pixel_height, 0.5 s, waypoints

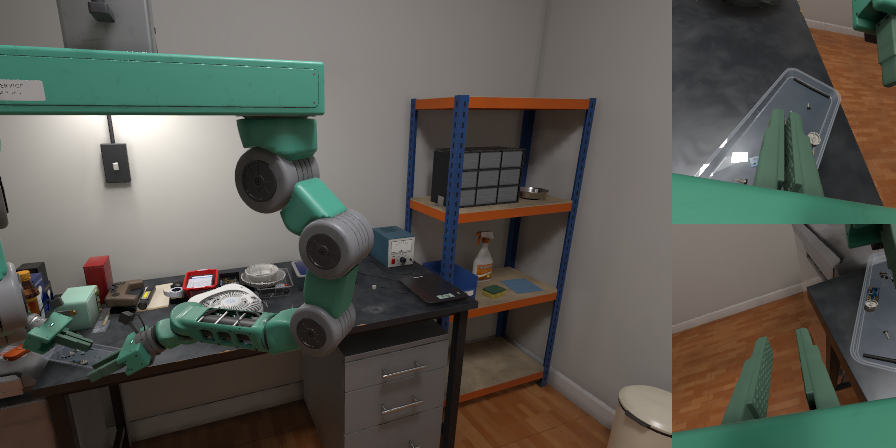R -565 573 762, -88 40 -24, -26 0 96, 26. L -649 594 899, 89 45 9, 10 0 -99, 4. Base. Camera 623, 0 27 96, 100 0 0

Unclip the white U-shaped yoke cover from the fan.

R091373050 L090347027511519560496 B500500500
